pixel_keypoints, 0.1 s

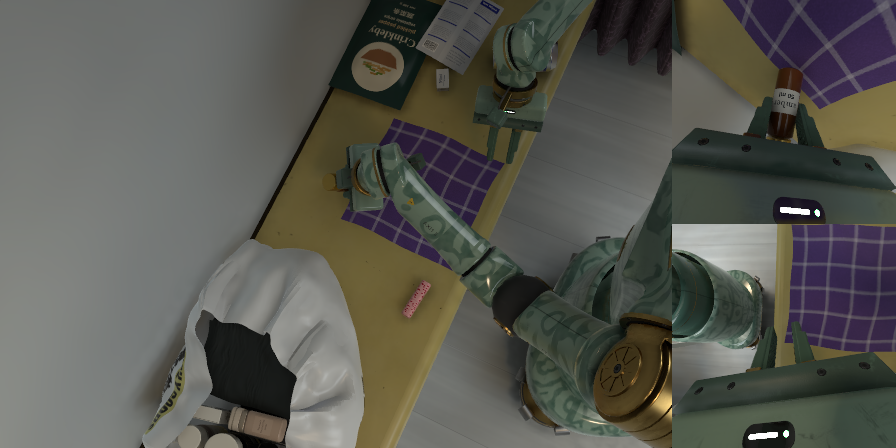R 287 -122 1204, 1 70 71, -97 -17 19, 22. L 24 -76 1266, -25 3 97, 7 100 -1, 33. Base. Camera 1890, -15 -30 -94

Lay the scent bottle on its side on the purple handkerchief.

R674309500 L536430494529455497523421497 B500500500
